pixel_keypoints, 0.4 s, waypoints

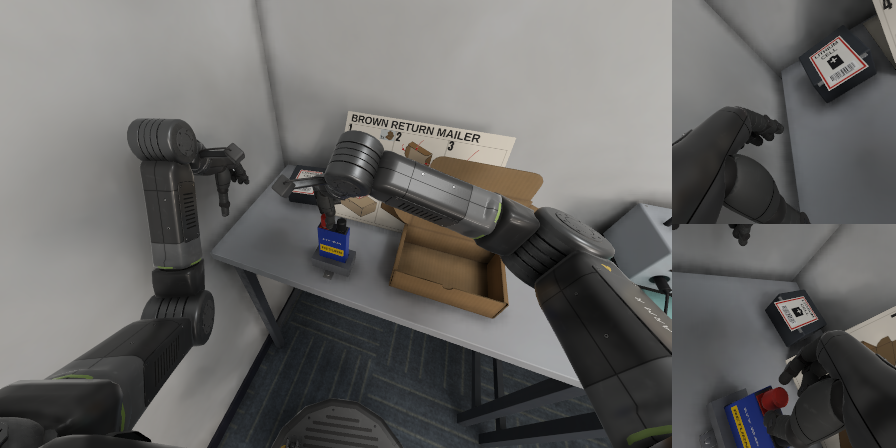R -23 -18 561, 0 69 73, -33 -69 65, 18, tips 15 23 124, 15 70 125, 7 43 69, -10 41 61, -22 40 55. L -244 -71 612, 0 69 73, -11 72 -68, 96, tips 15 12 123, 21 -106 124, 4 -106 125, -13 -107 122, -28 -104 102. Base. Camera 563, 0 -68 -73

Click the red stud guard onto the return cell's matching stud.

R487405468490484476486470470t500500500i500500500m499501505r500499505l501500503 L382389500389479500408433500 B500500500
